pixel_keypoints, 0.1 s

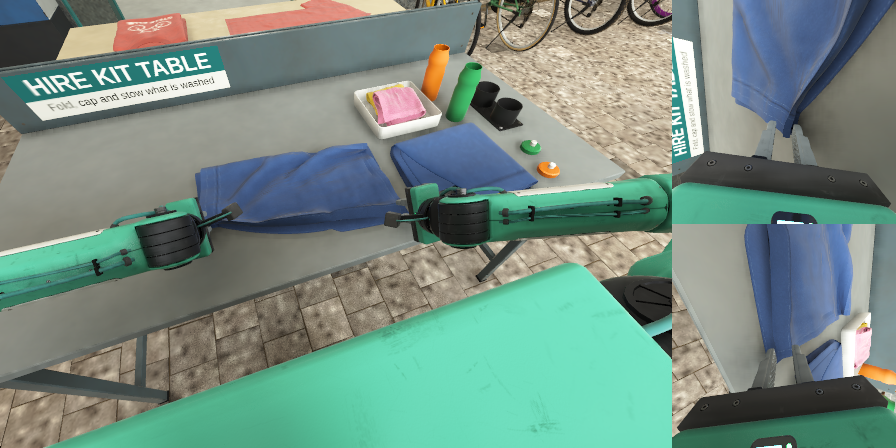R 155 -34 644, -22 -13 97, -22 -96 -18, 24. L -296 -4 623, -22 -13 97, 22 96 18, 24. Base. Camera 540, 0 -58 -82

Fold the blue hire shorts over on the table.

R594479495567488496564461498 L351508495369510496364482496 B500500500
